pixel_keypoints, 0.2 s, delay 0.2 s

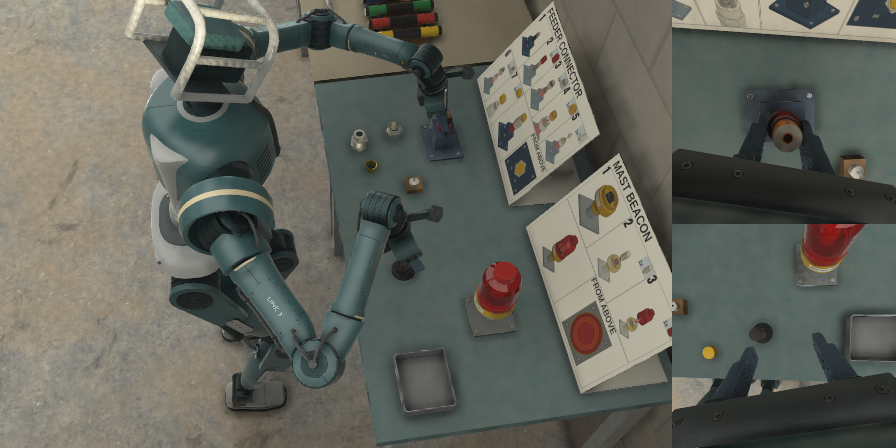R 154 58 1576, 34 41 85, 35 78 -52, 67. L 272 -260 1920, 31 54 78, -10 83 -54, 35. Base. Camera 1564, -1 -54 -84

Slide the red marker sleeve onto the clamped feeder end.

R558505500 L597295500607358498607328501 B500500500
